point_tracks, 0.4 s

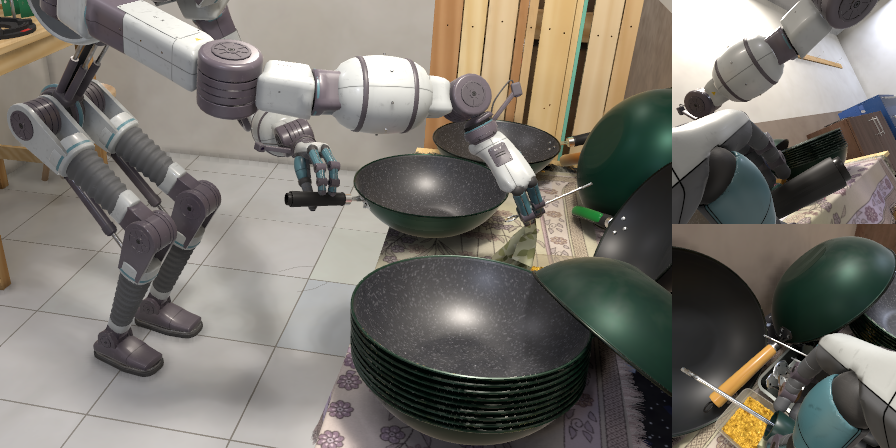R 380 -36 1436, 42 63 66, 22 63 -74, 25, tips 22 33 153, 30 79 155, 6 79 155. L -39 -65 1611, 16 91 -39, -41 42 81, 53, tips 21 -21 153, 30 -94 155, 6 -95 154. Base. Camera 1347, 2 -89 -46
0: (511.2, 163.6, 1.357)
1: (522.1, 197.9, 1.452)
2: (531.5, 211.9, 1.419)
3: (0.022, 0.033, 0.153)
4: (0.030, 0.079, 0.155)
5: (0.006, 0.079, 0.155)
10: (309.6, 147.3, 1.658)
11: (311.3, 201.2, 1.641)
12: (324.0, 186.3, 1.582)
13: (0.021, -0.021, 0.153)
14: (0.030, -0.094, 0.155)
15: (0.006, -0.095, 0.154)
base: (0.000, 0.000, 0.000)

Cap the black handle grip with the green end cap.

0: (520.0, 174.3, 1.355)
1: (533.5, 210.2, 1.444)
2: (539.7, 219.7, 1.421)
3: (0.024, 0.056, 0.147)
4: (0.030, 0.065, 0.150)
5: (0.006, 0.071, 0.152)
10: (309.6, 147.3, 1.659)
11: (311.3, 201.2, 1.641)
12: (324.0, 186.3, 1.582)
14: (0.029, -0.094, 0.155)
